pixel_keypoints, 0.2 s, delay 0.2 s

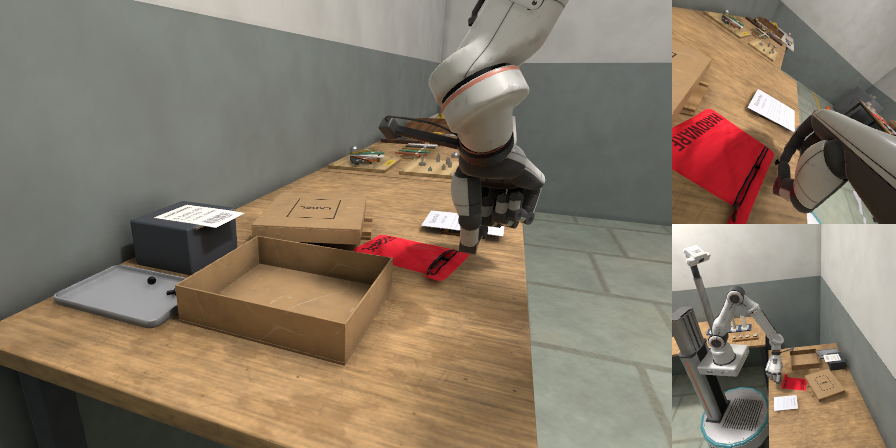R 218 39 674, 4 92 39, 56 -35 75, 0, tips 25 57 154, 27 77 157, 9 64 89, -14 61 79, -31 60 72. Base. Camera 283, 1 -95 -33

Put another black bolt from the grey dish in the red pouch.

R641437506632548506636540506t500502499i500498499m500499506r500498504l501498504 B500500500
